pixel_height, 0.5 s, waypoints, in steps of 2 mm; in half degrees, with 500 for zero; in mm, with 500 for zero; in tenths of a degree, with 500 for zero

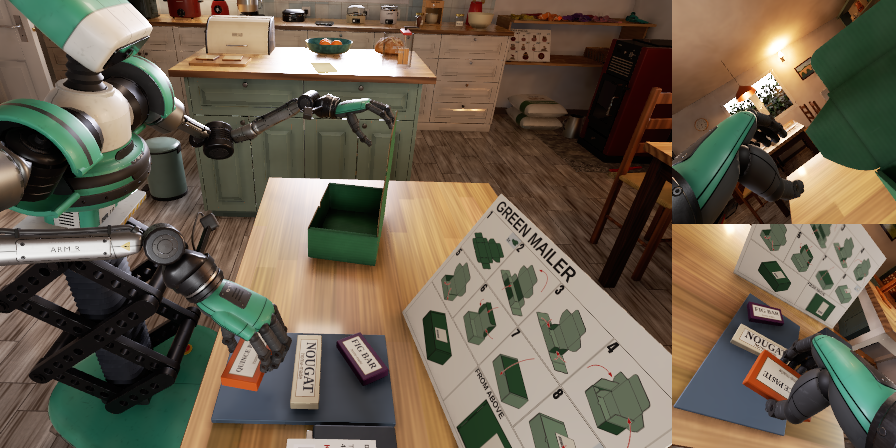R -113 514 460, 0 100 0, 99 0 -15, 51, tips 16 13 125, 21 78 126, 4 78 126, -13 77 121, -27 75 109. L 130 400 1136, 68 70 -22, -68 71 19, 65, tips 15 -6 124, 21 -87 126, 4 -87 125, -12 -87 122, -27 -88 110. Base. Camera 1400, 1 52 85, 100 -3 0

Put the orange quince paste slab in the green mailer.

R278279473500468500486t500512499i500494499m500496499r500498500l500500500 L378132500500500500501t500499500i500500500r499500500l500498500 B500500500
